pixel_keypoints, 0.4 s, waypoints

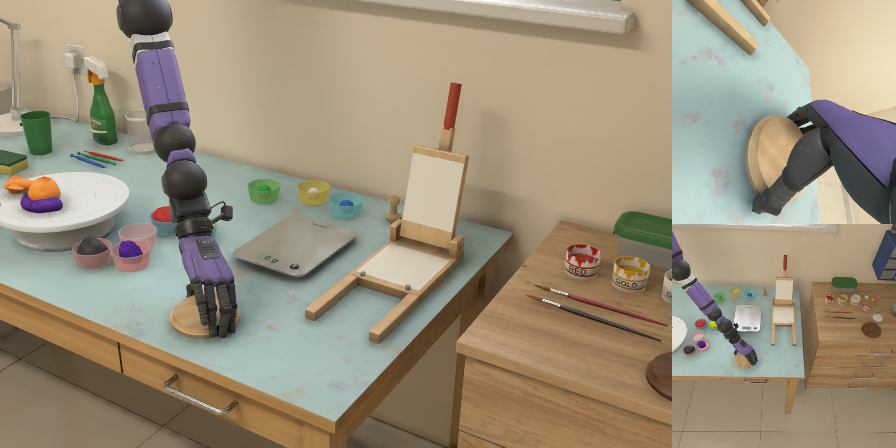R -220 157 1409, -18 93 31, 62 36 -70, 93, tips 16 -19 119, 21 109 117, 4 110 122, -12 105 120, -28 100 99. Base. Camera 773, 1 -90 -44

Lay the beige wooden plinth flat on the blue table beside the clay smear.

R383540500358613501391656501t500497498i500503497m500503498r500502499l500503498 B501500500
